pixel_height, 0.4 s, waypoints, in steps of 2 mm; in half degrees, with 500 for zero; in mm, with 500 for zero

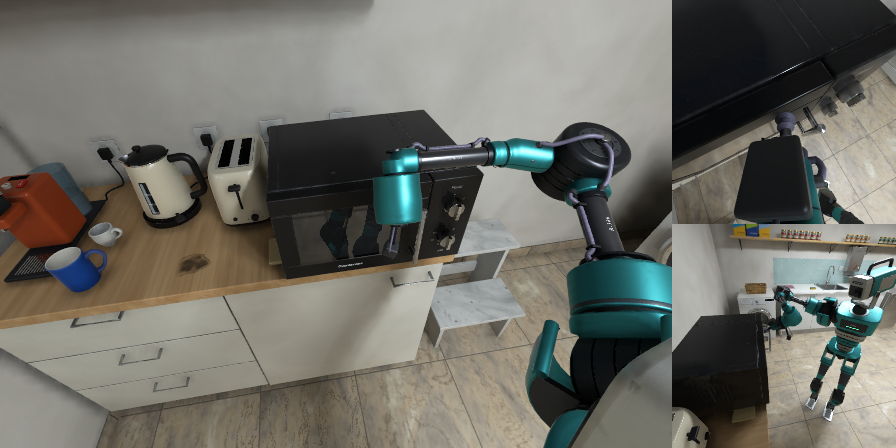R 122 390 503, 23 56 80, 97 -16 -17, 40. Camera 1492, -3 67 74, 100 5 0

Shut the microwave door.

R378228537481494503500
